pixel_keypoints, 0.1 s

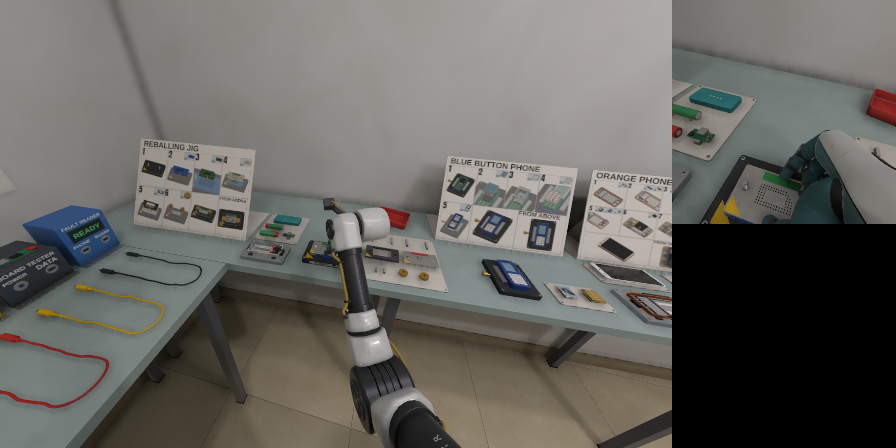R -21 68 689, -54 66 53, 19 -51 84, 24, tips 15 19 124, 15 74 125, 7 44 67, -10 42 60, -21 40 54. Base. Camera 461, 5 -84 -53

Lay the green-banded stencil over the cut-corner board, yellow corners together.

R515494504491537513493529495t500506499i500495499m500500500r500500500l500500500 B500500500
